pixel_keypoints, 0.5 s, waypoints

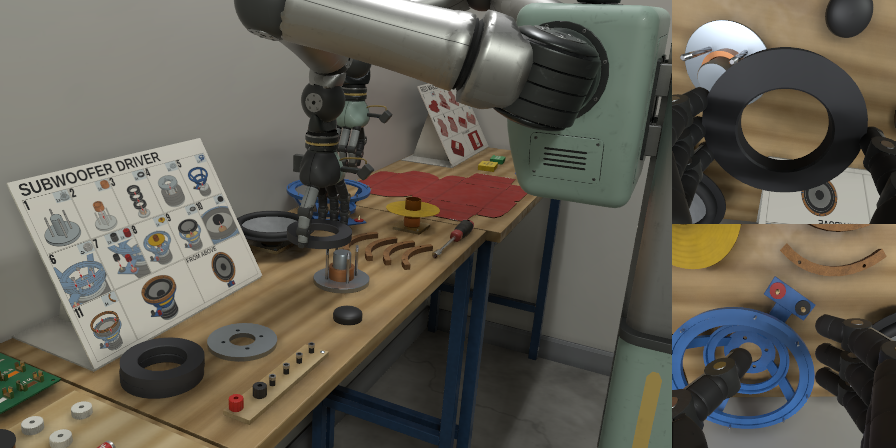R 36 -146 1542, -3 95 32, -43 28 -86, 48, tips 0 -34 145, 23 32 147, 0 32 147, -23 32 147. L -30 6 1208, -4 95 32, -40 28 -87, 114, tips 0 67 146, 23 -60 147, 0 -64 147, -23 -60 147. Base. Camera 1380, 3 -95 -32

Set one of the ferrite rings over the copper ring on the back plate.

R516330501520403499509411503t500500500i500500499m500500499r500500499 L507421555494525562517497547t500468502i500516502m500520502r500515502 B500500500
